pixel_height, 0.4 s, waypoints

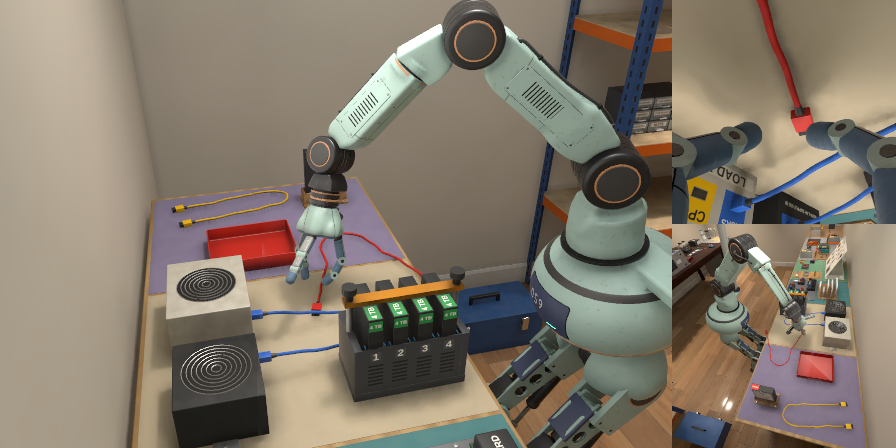R -58 694 1004, -16 92 -35, 62 -18 -76, 94, tips 0 -26 147, 23 13 147, -98 56 127. Base. Camera 757, -1 49 87, 100 2 0

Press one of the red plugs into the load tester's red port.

R315276063500500499501t500500500i500500500m500500500 B500500500
